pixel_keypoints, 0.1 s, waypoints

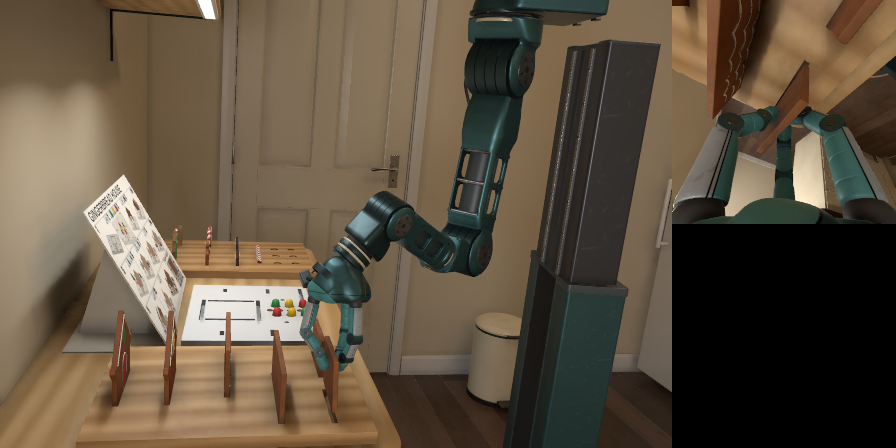R -2 213 940, -7 100 -4, 98 7 16, 5, tips 0 -15 153, 8 5 150, -7 4 152. Base. Camera 513, 7 -97 -22

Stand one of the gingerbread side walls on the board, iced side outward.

R491514518472624513485628507t500512494i492495495m513493492 B500500500
